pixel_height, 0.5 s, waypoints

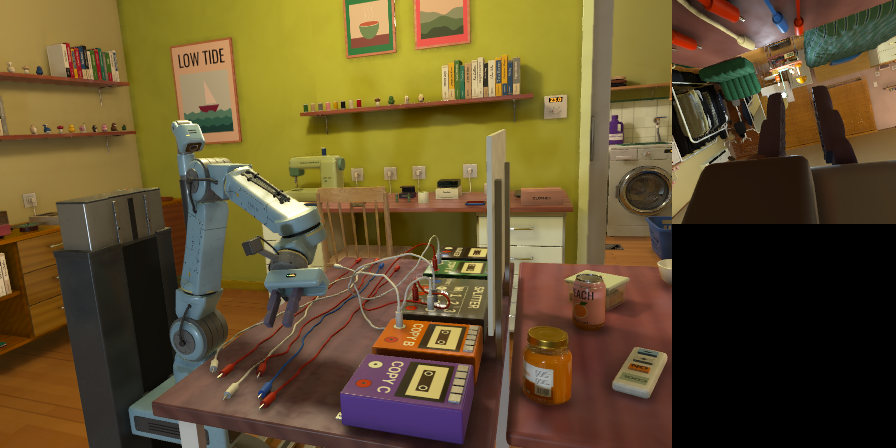R -124 297 767, -24 62 -75, 92 -10 -37, 23. Base. Camera 392, -1 19 98, 100 7 0

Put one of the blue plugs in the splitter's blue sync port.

R266353046498486514500
